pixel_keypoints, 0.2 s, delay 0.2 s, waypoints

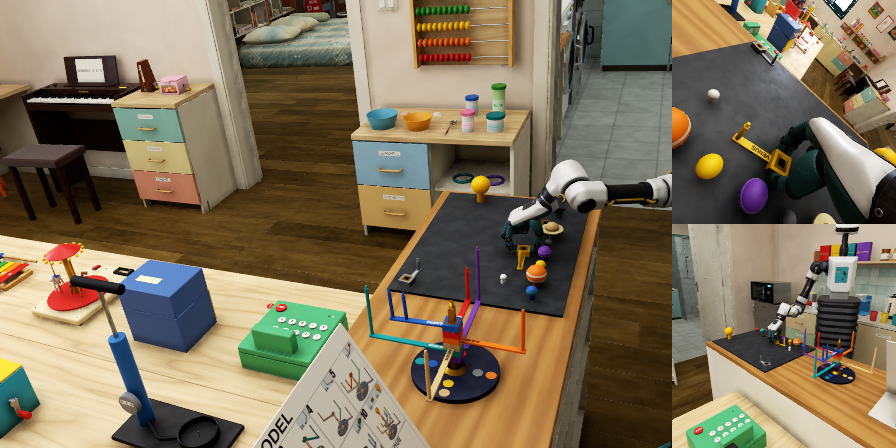R 486 62 1619, 13 88 46, -93 -6 37, 31, tips 15 23 124, 24 68 126, 7 70 125, -10 40 66, -22 39 60. Base. Camera 894, -13 -88 -46

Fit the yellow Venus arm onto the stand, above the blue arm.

R685473500692535502678534498t501509498i499491498m500495498r500501499l501500499 B500500500
